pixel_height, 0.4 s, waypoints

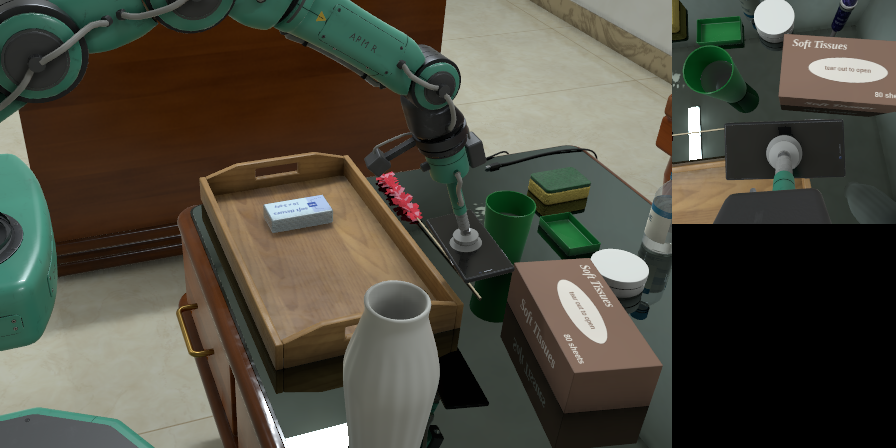R 207 652 940, 32 94 9, 30 -1 -95, 0. Camera 775, 2 55 83, 100 -3 0

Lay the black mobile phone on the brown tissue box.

R546273121503510492500
